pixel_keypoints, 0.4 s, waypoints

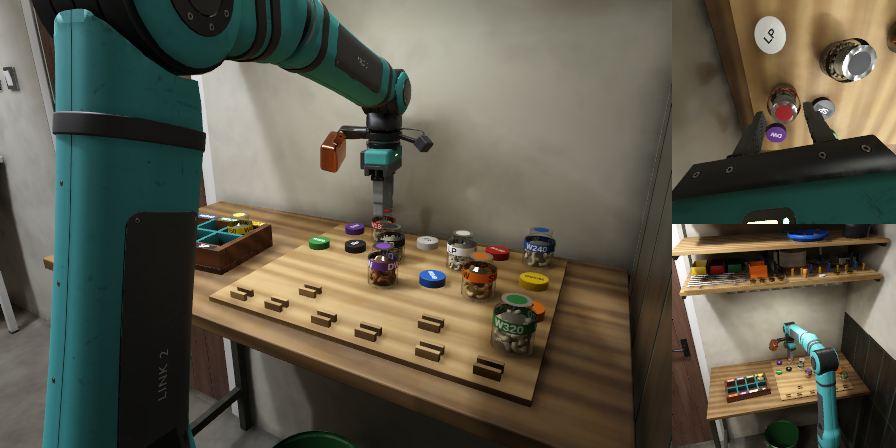R 97 -36 887, 2 95 31, -37 30 -88, 52. Camera 331, -2 -95 -31

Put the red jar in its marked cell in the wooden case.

R547391503551472503541485503
